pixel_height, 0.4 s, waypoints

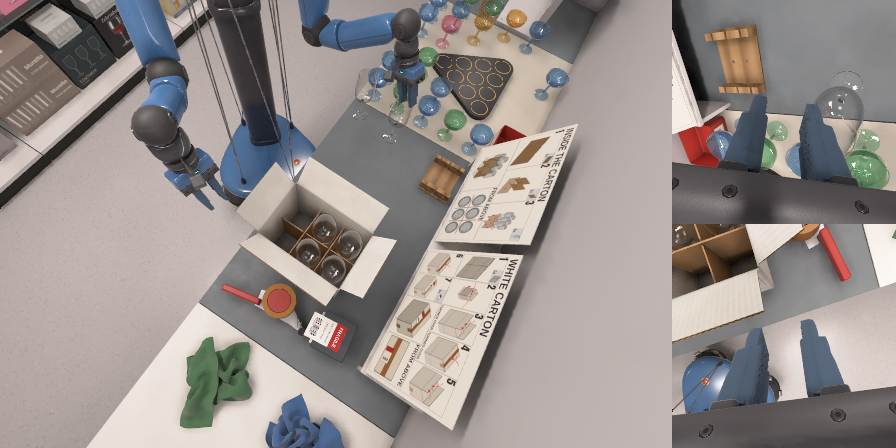R -243 738 307, 26 93 -26, -66 -3 -75, 30. L 289 811 696, 27 92 -27, -59 38 71, 30. Base. Camera 1105, 7 94 32, 100 -7 0

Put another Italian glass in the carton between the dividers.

R213198367 L409091279486454516500 B500500500
